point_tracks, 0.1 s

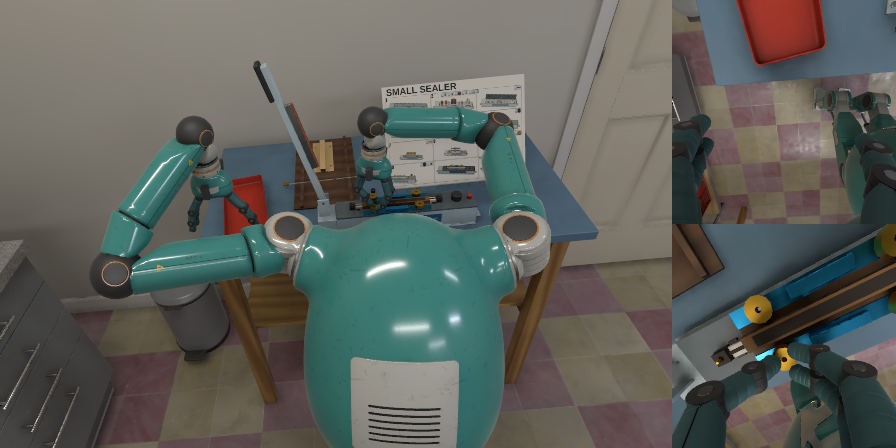R 101 -56 1157, 7 75 65, 93 18 -31, 6, tips 0 -11 143, 12 11 146, -12 12 146. L -260 -2 1021, 8 75 66, 99 0 -11, 126, tips 0 75 145, 12 -74 147, -12 -74 147. Base. Camera 826, -8 -75 -66
0: (372.8, 163.5, 1.079)
1: (368.8, 201.0, 1.161)
2: (378.1, 202.6, 1.153)
3: (0.000, -0.011, 0.143)
4: (0.012, 0.011, 0.146)
5: (-0.012, 0.012, 0.146)
10: (209.4, 180.4, 0.941)
11: (253.6, 222.2, 1.012)
12: (193.1, 222.3, 1.029)
13: (0.000, 0.075, 0.145)
14: (0.012, -0.074, 0.147)
15: (-0.012, -0.074, 0.147)
base: (0.000, 0.000, 0.000)

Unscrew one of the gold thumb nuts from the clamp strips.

0: (372.4, 163.2, 1.078)
1: (369.1, 200.5, 1.161)
2: (377.1, 202.5, 1.152)
3: (0.000, -0.012, 0.143)
4: (0.012, 0.012, 0.145)
5: (-0.012, 0.012, 0.145)
10: (209.2, 180.4, 0.942)
11: (253.5, 222.2, 1.012)
12: (192.9, 222.3, 1.029)
